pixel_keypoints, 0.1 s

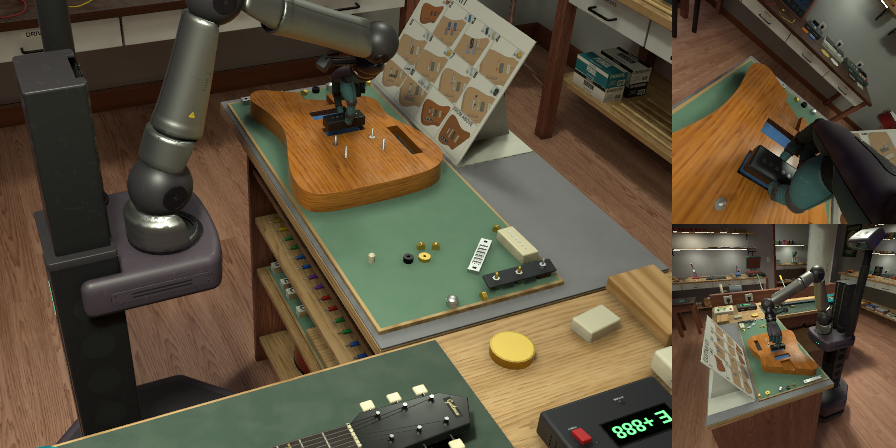R 17 -233 1849, -2 81 58, -39 -54 74, 18, tips 15 24 125, 15 68 125, 7 45 63, -10 43 56, -22 42 51. Base. Camera 1831, 2 -81 -58

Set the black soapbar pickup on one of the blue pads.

R509258501509340503505333497t501518496i503482495m500499500r500499501l501499501 B500500500
